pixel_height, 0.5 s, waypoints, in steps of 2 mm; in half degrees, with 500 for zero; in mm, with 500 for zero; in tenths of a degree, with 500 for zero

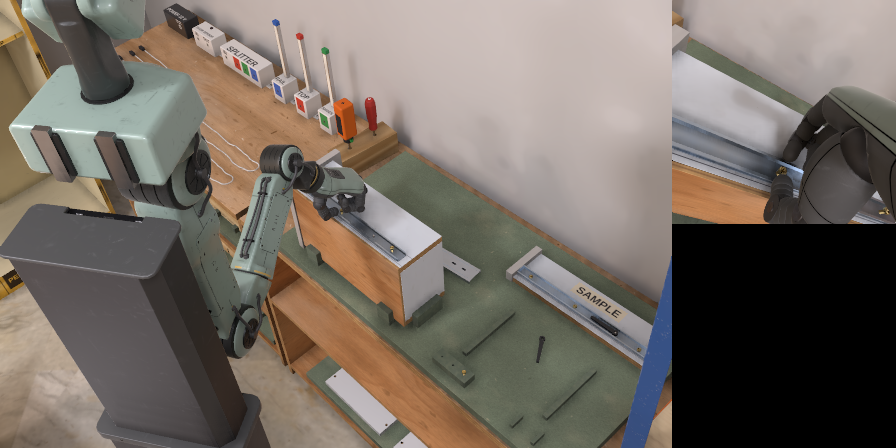R -144 1247 1247, -2 100 0, 88 2 47, 8, tips 22 38 128, 24 76 131, 8 53 81, -14 50 72. Base. Camera 2252, -9 71 69, 99 13 0

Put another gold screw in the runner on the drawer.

R341210505499497500517t500488502i498511500m500500508r500498508
